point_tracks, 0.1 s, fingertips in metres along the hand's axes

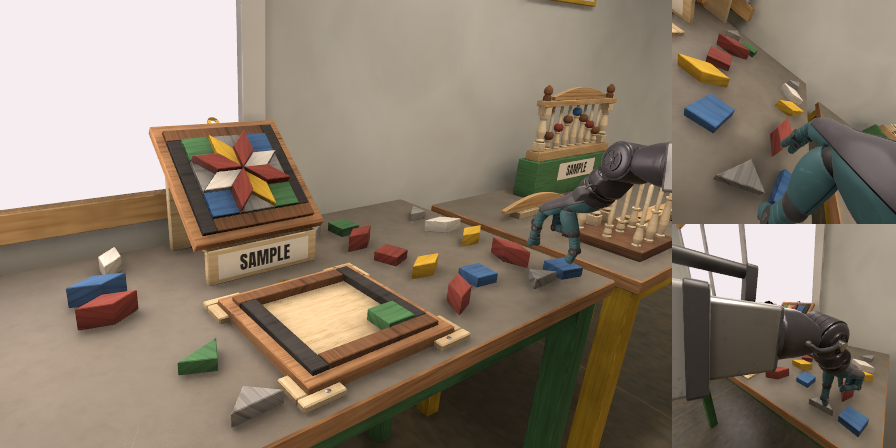R 436 49 1022, -5 94 34, -41 -33 85, 77, tips 15 1 122, 24 93 122, 7 94 123, -9 32 79, -18 32 71. Base. Camera 1281, 5 -94 -34
0: (562.0, 190.0, 0.982)
1: (569.4, 256.2, 0.981)
2: (532.3, 238.4, 1.064)
3 thumb: (0.015, 0.001, 0.122)
4 index: (0.024, 0.093, 0.122)
5 middle: (0.007, 0.094, 0.123)
6 ring: (-0.009, 0.032, 0.079)
7 little: (-0.018, 0.032, 0.071)
base: (0.000, 0.000, 0.000)

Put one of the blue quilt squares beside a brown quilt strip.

0: (572.4, 192.9, 1.005)
1: (579.7, 257.6, 1.004)
2: (543.3, 240.0, 1.088)
6 ring: (-0.009, 0.031, 0.078)
